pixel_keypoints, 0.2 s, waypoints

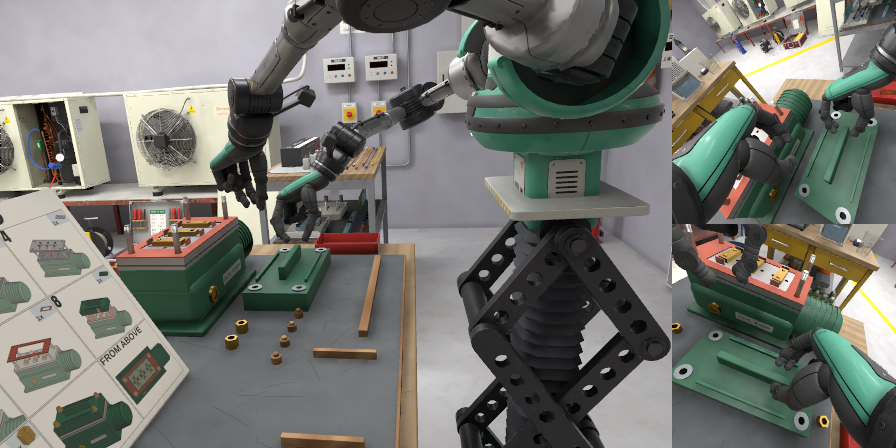R -81 23 960, 1 100 -9, -98 3 17, 24, tips 15 27 124, 23 66 125, 6 68 125, -10 40 65, -21 39 58. L -143 -40 839, 14 89 44, 65 25 -72, 19, tips 16 -32 123, 23 -65 124, 6 -66 124, -10 -40 64, -21 -39 58. Base. Camera 374, -6 -96 -27

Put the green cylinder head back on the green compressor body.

R459427497471514499447515500t500498500i500502500m500500500r500500502l500500501 L422416511449506529426502519t499507501i500497501m500498501r500500502l500500502 B500500500
